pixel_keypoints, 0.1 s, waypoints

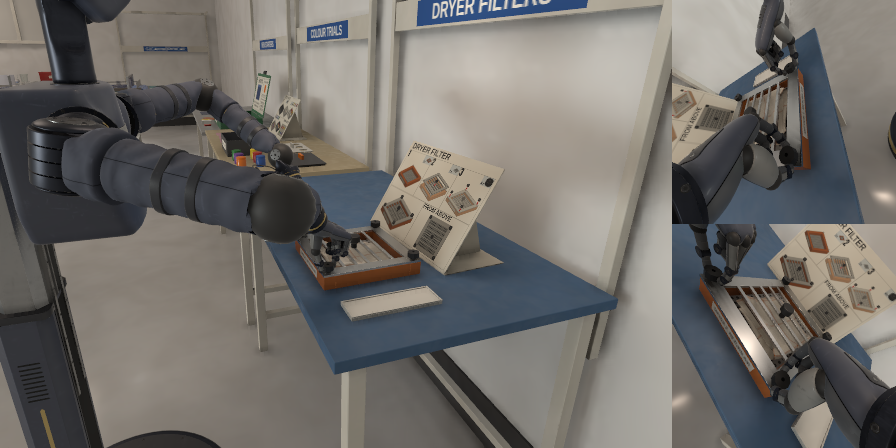R -19 98 1057, 0 93 36, 68 -27 69, 12, tips 18 28 124, 15 66 124, 6 45 63, -10 43 56, -22 42 51. L -96 19 1260, 0 93 36, -69 -26 68, 12, tips 11 -29 124, 19 -66 125, 6 -45 63, -10 -43 56, -22 -42 51. Base. Camera 1388, 0 -93 -36

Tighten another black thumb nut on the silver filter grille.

R491489501486561506495558493t503524491i504477492m500499501r500500499l500500500 L463449499464507498466511501t510473490i501526489m500500501r500500500l500500500 B500500500
